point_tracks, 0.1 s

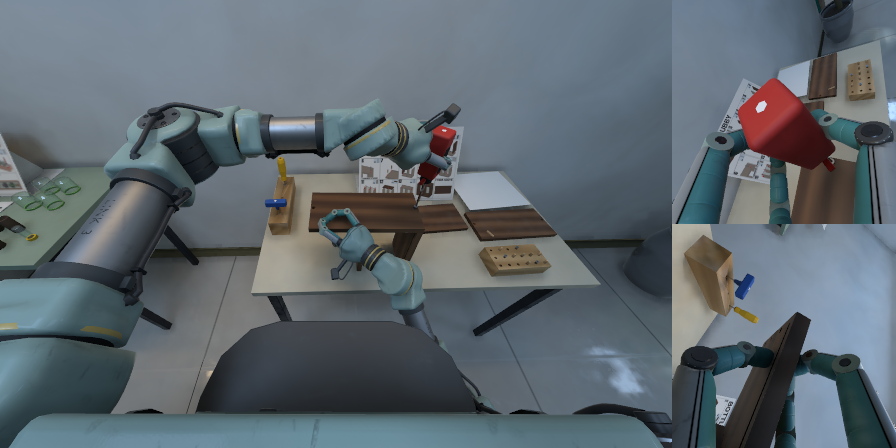R -30 -10 596, -71 -54 45, 0 -65 -76, 10, tips 0 -19 132, 3 7 132, -8 8 131. L 215 -164 506, 73 -9 68, 54 68 -49, 31, tips 0 39 146, 6 -14 140, -9 -13 141. Base. Head 0 49. Camera 688, 0 -66 -75
0: (357.8, 245.4, 0.542)
1: (323.7, 222.9, 0.607)
2: (323.4, 215.5, 0.585)
3: (0.000, -0.019, 0.132)
4: (0.003, 0.007, 0.132)
5: (-0.008, 0.008, 0.131)
10: (402.4, 142.2, 0.425)
11: (439.0, 156.4, 0.493)
12: (422.0, 144.7, 0.519)
13: (0.000, 0.039, 0.146)
14: (0.006, -0.014, 0.140)
15: (-0.009, -0.013, 0.141)
base: (0.000, 0.000, 0.000)
head: (0.001, 0.851)

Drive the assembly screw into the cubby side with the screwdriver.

0: (358.0, 245.4, 0.541)
1: (323.9, 223.4, 0.609)
2: (323.5, 215.2, 0.584)
3: (0.000, 0.006, 0.107)
4: (-0.013, -0.018, 0.112)
5: (0.014, -0.008, 0.104)
10: (400.9, 146.5, 0.432)
11: (435.0, 159.8, 0.503)
12: (423.5, 151.3, 0.522)
13: (0.001, -0.008, 0.120)
14: (0.001, 0.017, 0.127)
15: (-0.007, 0.016, 0.130)
